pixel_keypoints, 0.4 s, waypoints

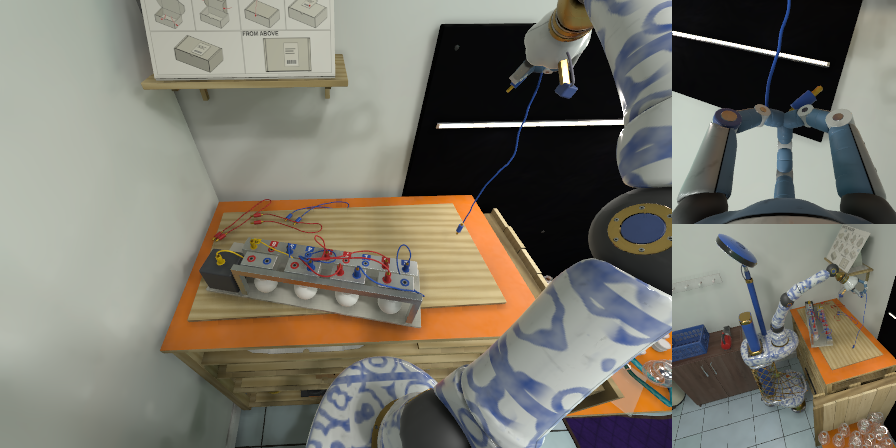R 400 -319 548, 30 -9 95, -89 -37 25, 0, tips 0 -6 134, 5 4 133, -7 5 135. Base. Head -3 46. Camera 1597, 0 -70 -72

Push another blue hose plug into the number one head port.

R703252605687293583674288584t500509493i491494492m511492491 B500500499 E500501
